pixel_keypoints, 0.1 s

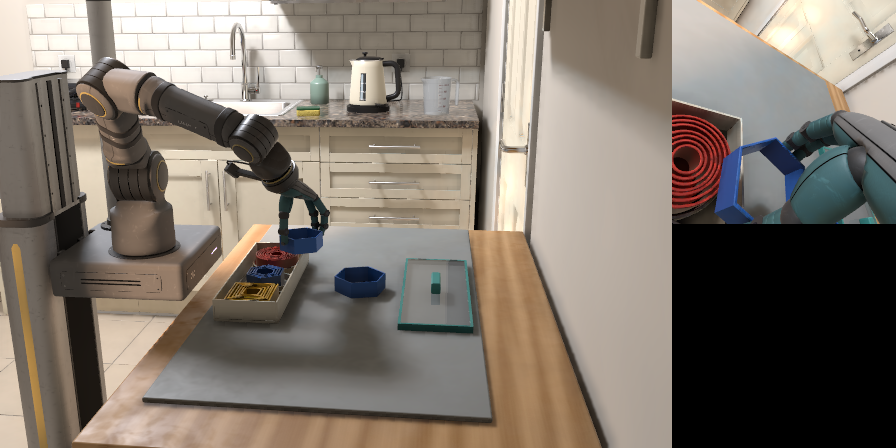R -63 18 1338, 2 96 28, 72 -21 67, 65, tips 13 1 105, 18 79 106, 3 79 105. Base. Camera 487, -1 -96 -28

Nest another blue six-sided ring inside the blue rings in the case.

R434427469422535471451520469t500508501i500494501m500497500 B500500500
